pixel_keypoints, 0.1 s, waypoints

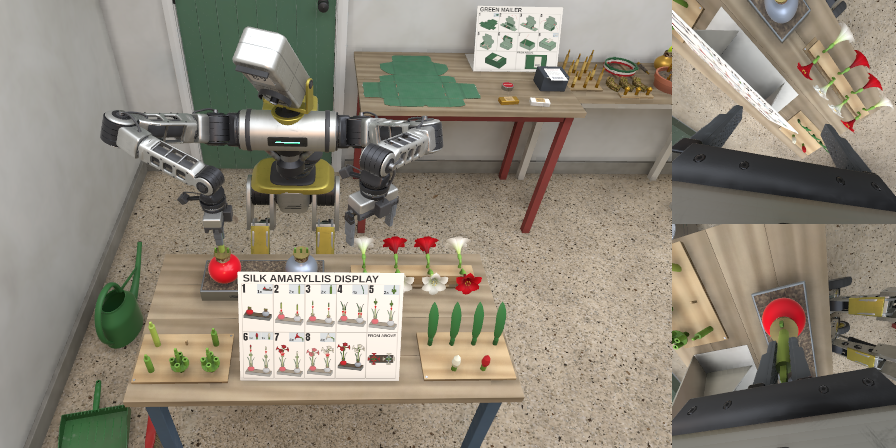R -330 41 1482, -2 73 68, -4 -68 73, 15. L 82 15 1268, -3 73 68, 81 -38 44, 110. Base. Camera 1254, 3 -73 -68

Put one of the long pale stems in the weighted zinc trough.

R379474503384525507385518499 L537451501553493501511523501 B500500500
